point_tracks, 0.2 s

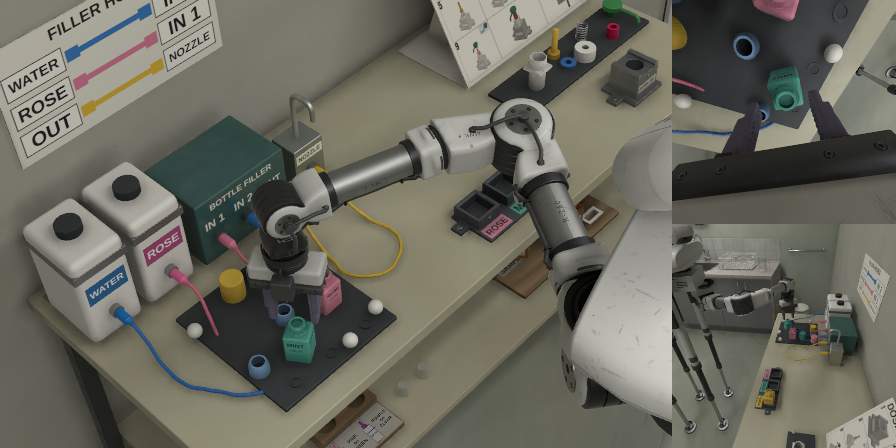R -64 135 1720, 7 70 71, 98 10 -19, 55. Base. Camera 1426, -7 -70 -72
0: (285.8, 258.1, 1.635)
1: (270.0, 308.2, 1.727)
2: (317.3, 313.7, 1.713)
base: (0.000, 0.000, 0.000)

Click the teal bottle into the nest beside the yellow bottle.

0: (287.2, 264.5, 1.643)
1: (271.4, 314.0, 1.735)
2: (318.5, 319.5, 1.721)
